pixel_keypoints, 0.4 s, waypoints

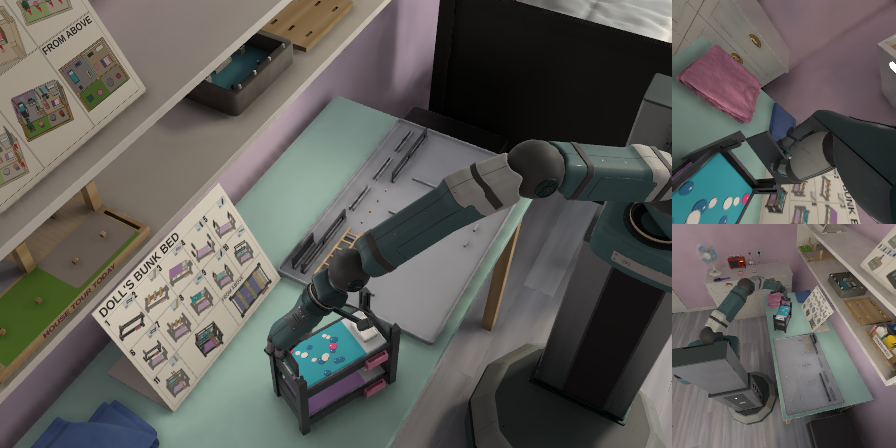R -97 239 1466, -18 48 86, -82 41 -40, 0, tips 16 40 124, 24 55 125, 9 53 125. Base. Camera 1508, -1 -66 -75

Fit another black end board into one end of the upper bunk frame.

R458654503453682503444691503t501520491i497491496m497488493 B500500501
